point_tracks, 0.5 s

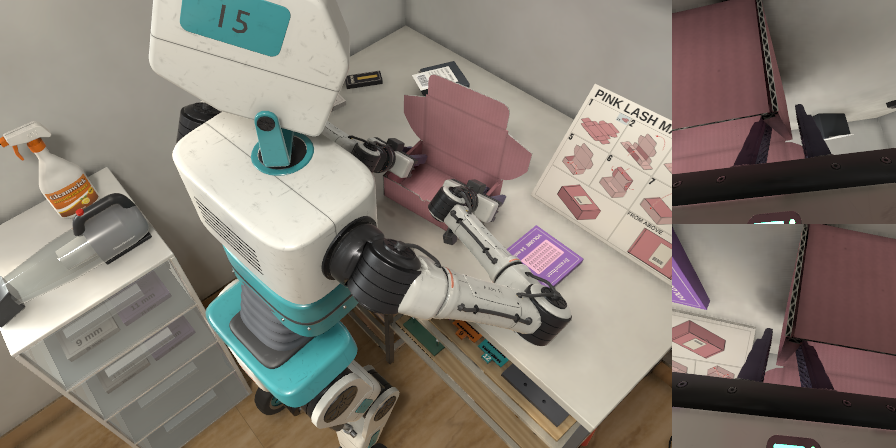R 385 -69 1332, 60 -11 79, -74 -46 49, 35. L 211 -183 1439, 57 -14 81, -74 -51 44, 35. Base. Camera 1081, -9 -61 -78
0: (472.3, 198.5, 1.237)
1: (501.7, 199.7, 1.319)
2: (482.1, 190.0, 1.346)
10: (392.7, 156.0, 1.342)
11: (406.3, 149.4, 1.451)
12: (423.1, 158.8, 1.427)
base: (0.000, 0.000, 0.000)

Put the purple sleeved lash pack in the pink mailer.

0: (490.3, 168.8, 1.147)
1: (510.3, 186.6, 1.241)
2: (488.4, 177.6, 1.266)
10: (386.2, 119.2, 1.274)
11: (395.5, 129.9, 1.392)
12: (412.6, 139.0, 1.366)
